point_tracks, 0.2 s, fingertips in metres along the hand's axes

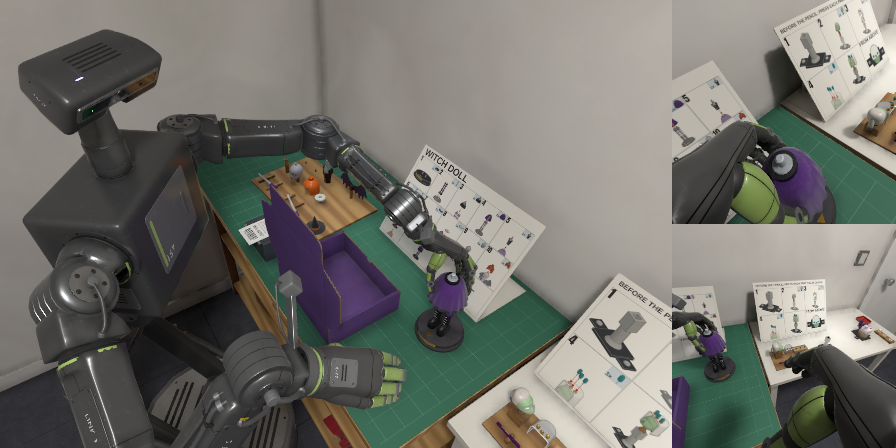R 33 212 666, 7 30 95, 99 7 -10, 96, tips 15 -12 123, 21 106 124, 4 106 125, -13 107 122, -28 104 102. L 259 141 994, 6 93 36, -99 11 -12, 71, tips 15 -5 124, 20 -90 126, 4 -92 125, -12 -84 122, -28 -87 109. Base. Camera 954, -1 -74 -68
0: (353.9, 361.9, 0.552)
1: (318.8, 357.8, 0.672)
2: (394.5, 365.1, 0.661)
3 thumb: (0.015, -0.012, 0.123)
4 index: (0.021, 0.106, 0.124)
5 middle: (0.004, 0.106, 0.125)
6 ring: (-0.013, 0.107, 0.122)
7 little: (-0.028, 0.104, 0.102)
10: (450.4, 236.4, 0.950)
11: (429.3, 287.3, 0.989)
12: (467.5, 282.3, 0.999)
13 thumb: (0.015, -0.005, 0.124)
14 index: (0.020, -0.090, 0.126)
15 middle: (0.004, -0.092, 0.125)
16 ring: (-0.012, -0.084, 0.122)
17 little: (-0.028, -0.087, 0.109)
base: (0.000, 0.000, 0.000)

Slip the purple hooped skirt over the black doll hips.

0: (354.0, 362.0, 0.552)
1: (318.9, 357.8, 0.672)
2: (394.6, 365.1, 0.661)
10: (450.5, 232.1, 0.947)
11: (426.0, 283.8, 0.984)
12: (470.9, 278.0, 0.996)
13 thumb: (0.015, 0.006, 0.124)
14 index: (0.021, -0.099, 0.126)
15 middle: (0.004, -0.101, 0.125)
16 ring: (-0.012, -0.098, 0.122)
17 little: (-0.028, -0.098, 0.106)
